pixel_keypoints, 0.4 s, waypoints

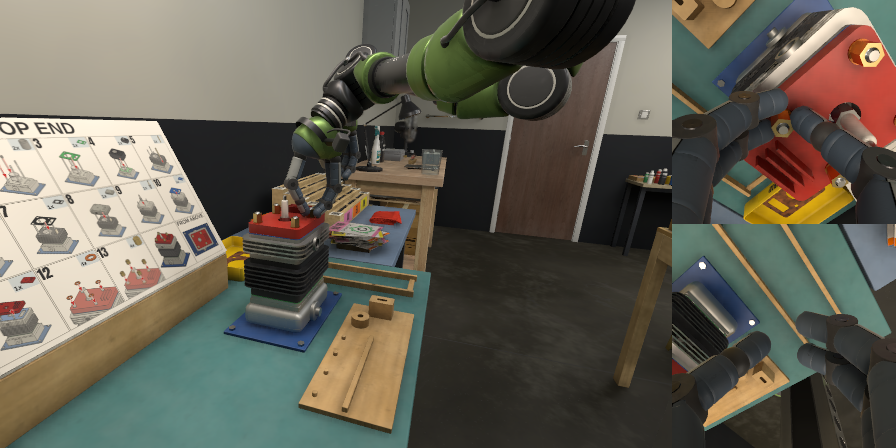R 2 -114 785, -4 96 27, 74 -16 66, 16, tips 0 -17 145, 12 16 147, -12 16 147. L -42 -30 623, -11 98 18, -89 -1 -45, 5, tips 0 13 146, 12 -6 147, -12 -12 147. Base. Camera 354, 4 -96 -27

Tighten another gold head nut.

R502339500495423503505422497t500500500i500500500m500500500 L482370500470473502481474498t500460470i500528482m500536479 B500500500
